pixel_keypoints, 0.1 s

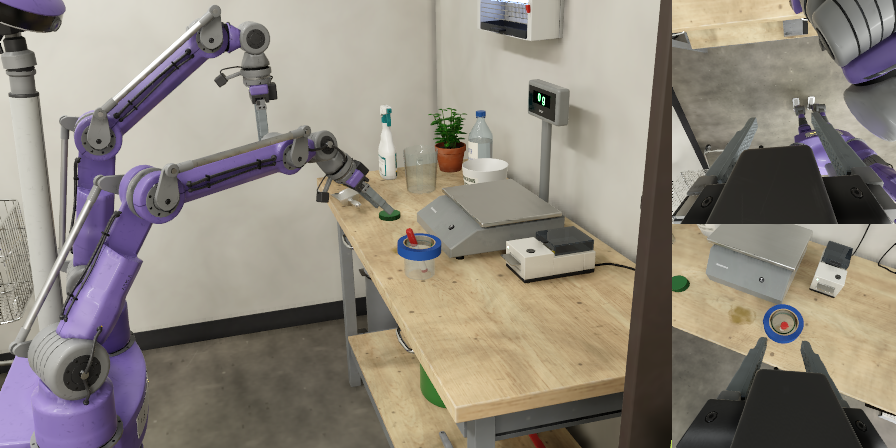R 112 -44 1705, 64 55 53, 47 27 -84, 50. L -169 -192 1637, 7 93 36, 20 34 -92, 80. Camera 799, -7 -93 -36

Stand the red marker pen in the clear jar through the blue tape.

R508423495 L422300500
